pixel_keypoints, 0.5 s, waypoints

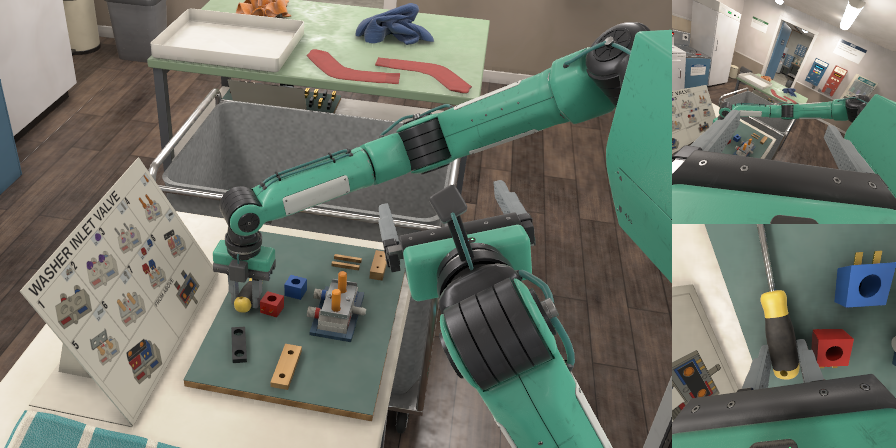R -178 148 1519, -4 82 56, 98 15 -16, 33. L 111 -19 793, -8 -51 86, 98 -20 -2, 110. Base. Camera 1028, 4 -82 -57

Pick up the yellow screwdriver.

R416511485405585483428591484 L632569500 B500500500
